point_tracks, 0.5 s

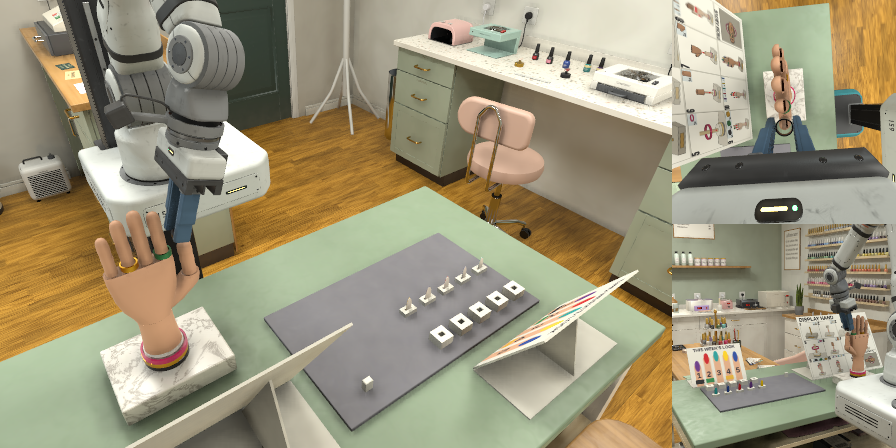R -213 4 619, -28 88 38, -59 -47 66, 24. Base. Camera 1478, 0 -81 -58
0: (191.0, 141.4, 0.573)
1: (182.8, 234.1, 0.604)
2: (170.9, 218.4, 0.633)
base: (0.000, 0.000, 0.000)

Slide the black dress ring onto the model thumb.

0: (192.1, 154.5, 0.582)
1: (181.4, 240.5, 0.622)
2: (176.1, 233.3, 0.635)
